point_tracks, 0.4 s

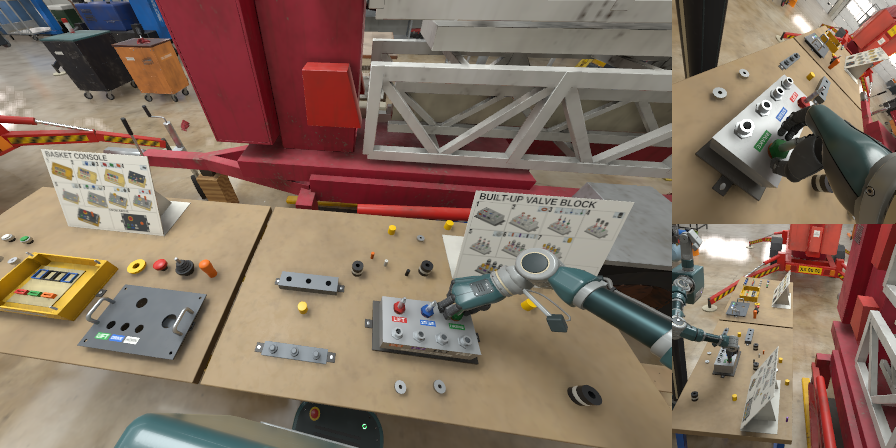R 321 237 597, -1 67 74, -100 3 -4, 37, tips 15 21 124, 23 72 125, 6 72 125, -10 42 59, -21 40 54. Base. Camera 699, 0 -66 -76
0: (477.4, 292.2, 0.507)
1: (466.1, 311.5, 0.598)
2: (445.2, 312.5, 0.596)
3: (0.015, 0.021, 0.124)
4: (0.023, 0.072, 0.125)
5: (0.006, 0.072, 0.125)
6: (-0.010, 0.042, 0.059)
7: (-0.021, 0.040, 0.054)
base: (0.000, 0.000, 0.000)

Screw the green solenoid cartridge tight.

0: (475.3, 292.3, 0.508)
1: (458.7, 303.4, 0.612)
2: (451.6, 320.9, 0.582)
3: (0.015, 0.020, 0.124)
5: (0.006, 0.073, 0.125)
6: (-0.010, 0.041, 0.064)
7: (-0.021, 0.039, 0.060)
